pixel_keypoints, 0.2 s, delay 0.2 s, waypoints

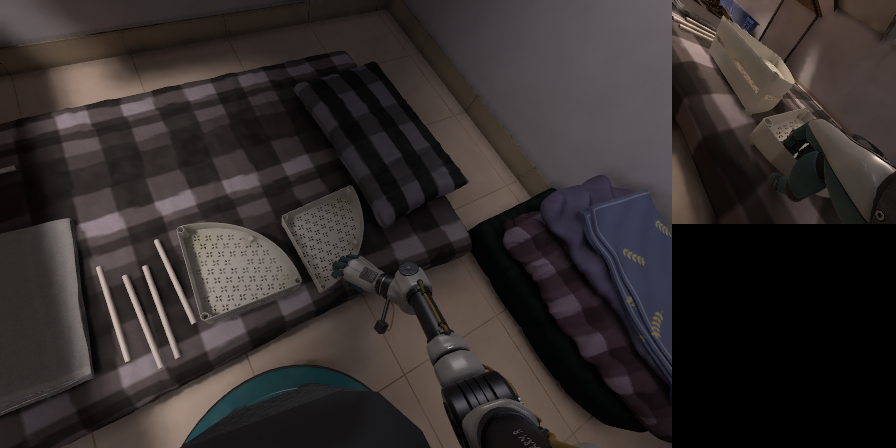R 16 157 891, -42 20 89, -74 -64 -20, 26, tips 15 25 124, 21 65 125, 4 67 125, -13 65 122, -28 67 109. Base. Head -20 38. Camera 1012, 17 -39 -91

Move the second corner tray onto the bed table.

R524575499508585498500574501t500506500i500492500m500493500r500492500l500492500 B500500499 E500498
